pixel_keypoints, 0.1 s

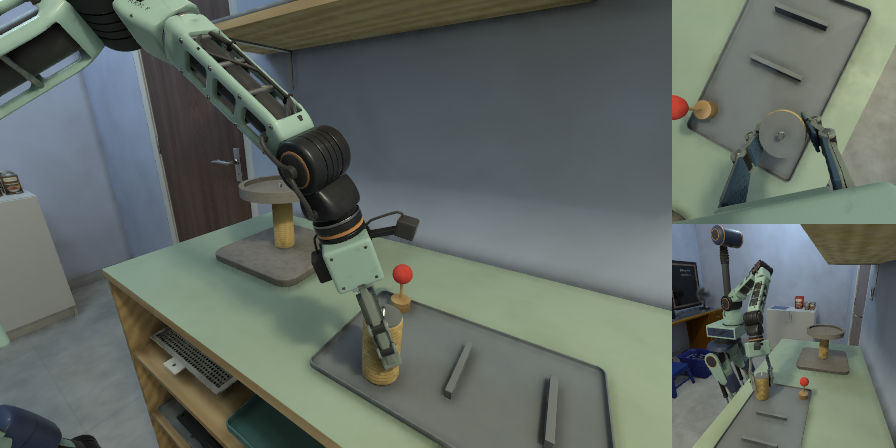R 71 168 458, 35 87 35, 7 35 -93, 61. Base. Camera 1232, -1 -94 -35

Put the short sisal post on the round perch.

R520568499542650466549682537 B500500500
